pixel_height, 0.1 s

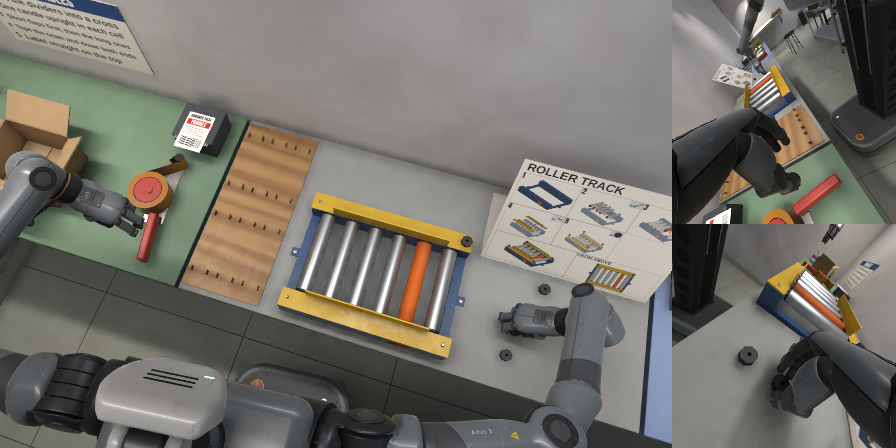R 434 1199 188, 0 100 -1, -94 0 35, 28, tips 17 26 123, 26 70 124, 6 70 124, -13 40 66. L -487 1011 390, 0 100 1, -98 -1 21, 43, tips 17 -17 124, 26 -76 125, 6 -76 125, -13 -40 66. Base. Camera 1221, -1 93 36, 100 1 0

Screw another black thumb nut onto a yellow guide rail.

R516330018500500500494t500502501i500495500m500495500r500500501 L120225210500500500499t500500500i500500500r500500500 B500500500
